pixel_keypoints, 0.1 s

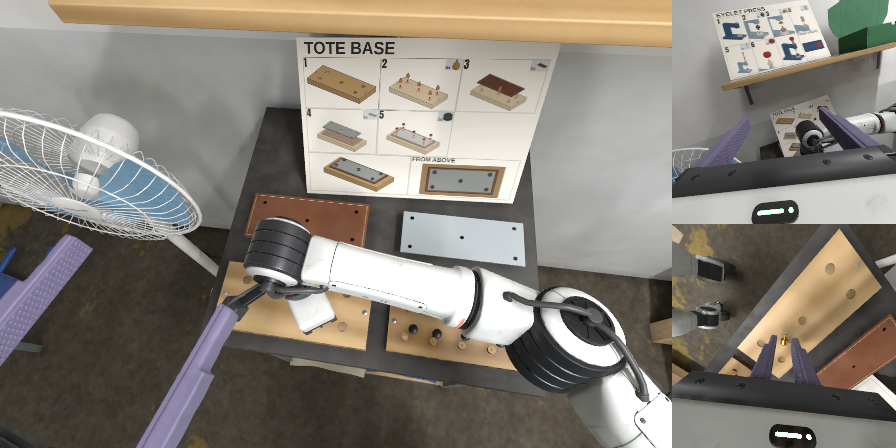R -33 134 630, 11 40 91, -42 -81 41, 27. L -148 49 285, 39 -82 42, 92 36 -16, 128. Base. Camera 691, -8 -42 -90

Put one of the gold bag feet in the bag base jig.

R467590507485635505474598505 L192843500
